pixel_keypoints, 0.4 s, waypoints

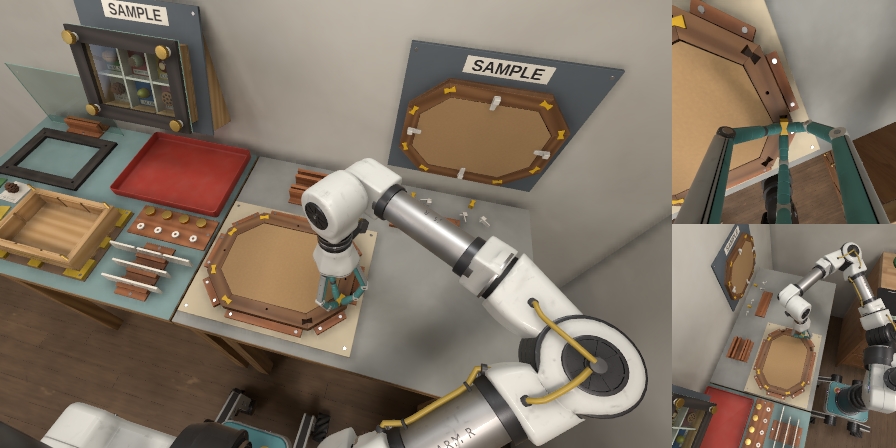R 6 165 709, 3 67 74, 37 68 -64, 6, tips 0 -9 199, 9 5 199, -8 4 199. Base. Camera 1583, 1 -55 -84

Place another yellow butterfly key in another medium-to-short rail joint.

R500564498500606495504616501t501507498i490492496m507495498 B500500500
